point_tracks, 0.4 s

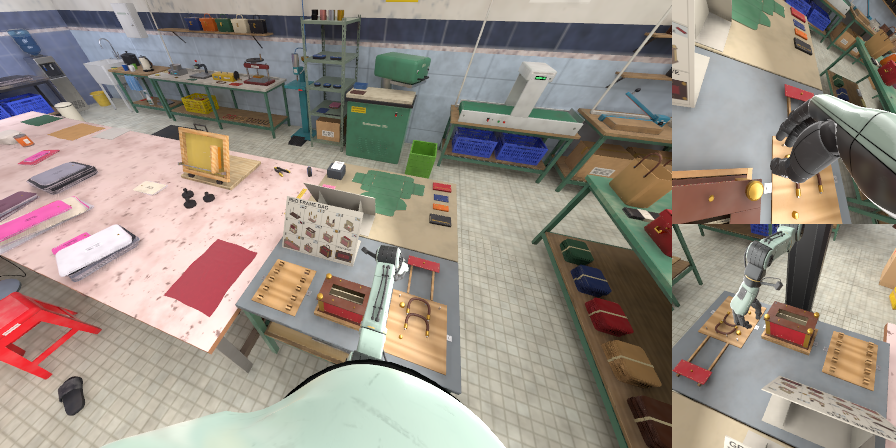R 214 236 954, -15 78 61, 73 -33 60, 31, tips 20 31 149, 31 81 150, 8 81 149, -13 48 80. Base. Head 23 46. Camera 1011, 0 -70 -72
0: (394.0, 259.2, 0.881)
1: (381.7, 281.3, 0.939)
2: (388.8, 275.6, 0.969)
3: (0.020, 0.031, 0.149)
4: (0.031, 0.081, 0.150)
5: (0.008, 0.081, 0.149)
6: (-0.013, 0.048, 0.080)
base: (0.000, 0.000, 0.000)
head: (0.401, 0.798)

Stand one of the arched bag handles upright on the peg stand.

0: (419.3, 263.1, 0.898)
1: (408.5, 287.6, 0.942)
2: (411.2, 280.4, 0.980)
4: (0.031, 0.082, 0.150)
